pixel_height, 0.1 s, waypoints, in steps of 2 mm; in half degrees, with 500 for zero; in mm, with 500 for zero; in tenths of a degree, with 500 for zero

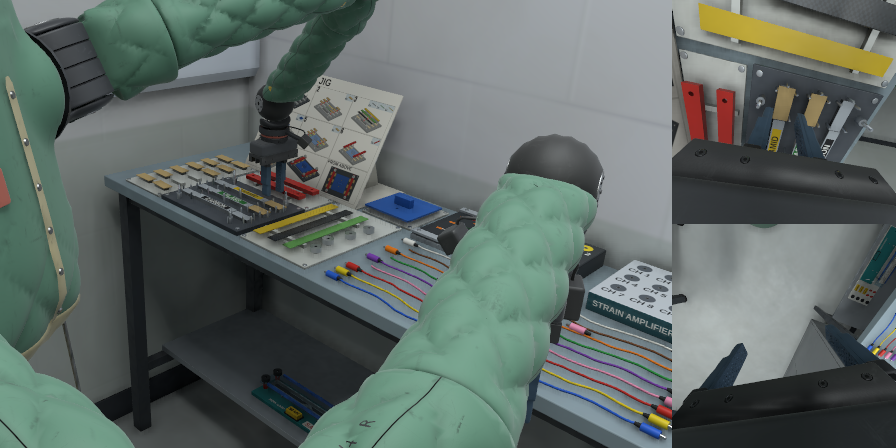R 210 428 637, 0 100 0, 19 0 98, 110. L -115 618 1642, 0 100 0, -69 0 -72, 31. Base. Camera 1500, 2 39 92, 100 -5 0

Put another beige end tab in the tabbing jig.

R517372536500500500500 L257175453500500500505 B500500500
